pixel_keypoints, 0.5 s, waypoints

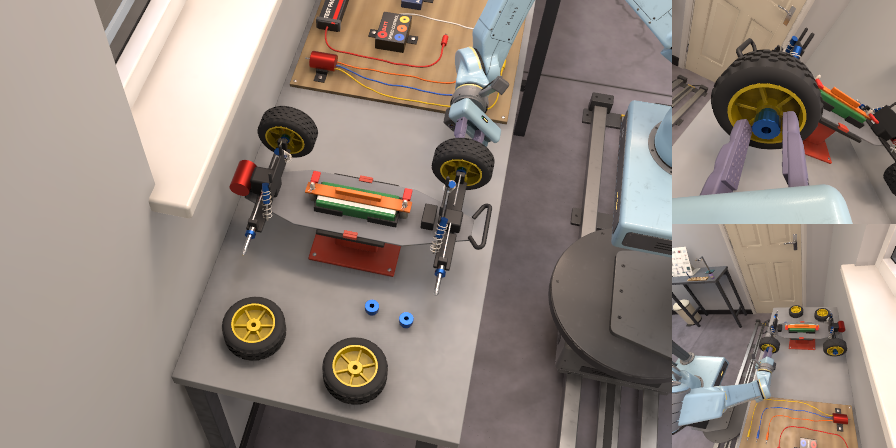R 223 -143 1488, -25 81 -53, -70 -53 -48, 33. Base. Camera 1301, -2 -55 -83

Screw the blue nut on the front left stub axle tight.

R640307497628389499632370495 B500500500
